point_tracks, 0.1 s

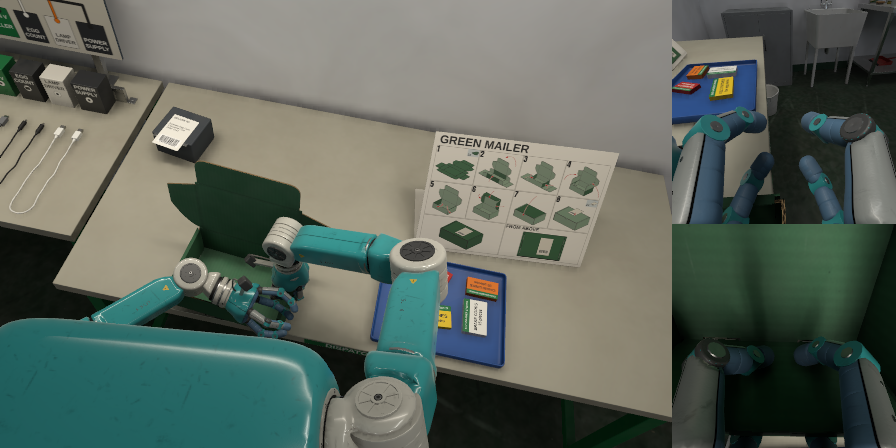R -97 157 1223, 2 59 81, 86 -43 29, 11, tips 0 -20 119, 20 0 119, 0 5 122, -5 0 122. L -101 198 1100, 91 42 7, -3 23 -97, 36, tips 0 28 123, 28 0 123, 0 -21 122, -28 0 123. Base. Camera 1983, 6 -57 -82
0: (287.9, 263.9, 1.126)
1: (286.7, 294.7, 1.219)
2: (298.7, 288.3, 1.228)
3: (0.000, -0.020, 0.119)
4: (0.020, 0.000, 0.119)
5: (0.000, 0.005, 0.122)
6: (-0.005, 0.000, 0.122)
10: (232.3, 295.3, 1.092)
11: (284.3, 324.6, 1.073)
12: (287.6, 313.7, 1.127)
13: (0.000, 0.028, 0.123)
14: (0.028, 0.000, 0.123)
15: (0.000, -0.021, 0.122)
16: (-0.028, 0.000, 0.123)
base: (0.000, 0.000, 0.000)

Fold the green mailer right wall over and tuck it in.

0: (290.2, 263.7, 1.126)
1: (286.9, 294.5, 1.218)
2: (299.3, 288.1, 1.228)
3: (0.000, -0.021, 0.119)
4: (0.022, 0.000, 0.119)
5: (0.000, 0.007, 0.122)
6: (-0.007, 0.000, 0.122)
10: (232.3, 298.1, 1.100)
11: (283.2, 328.7, 1.072)
12: (287.4, 315.8, 1.141)
15: (0.000, -0.037, 0.124)
